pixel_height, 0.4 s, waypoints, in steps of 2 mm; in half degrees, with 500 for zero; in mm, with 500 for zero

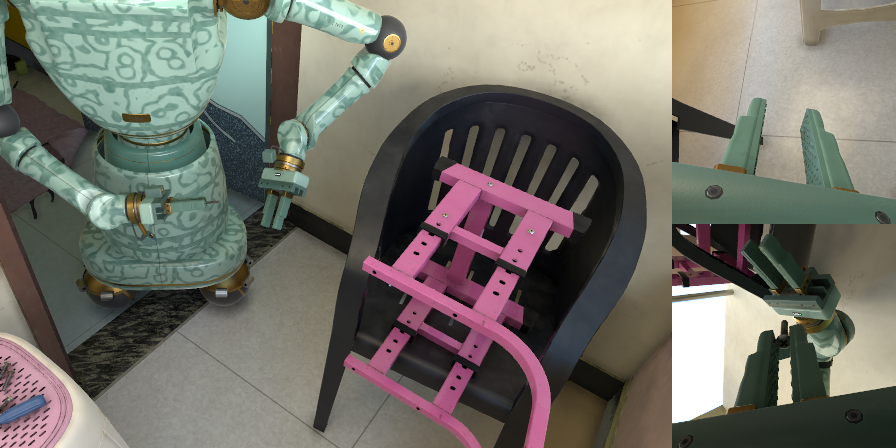R -223 820 933, 99 -11 11, -5 40 91, 11. L -62 845 913, -20 66 -72, -72 40 57, 28. Camera 1389, 7 67 74, 100 -10 0

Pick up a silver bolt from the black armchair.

R178202287413529496497 L302245254499425514500
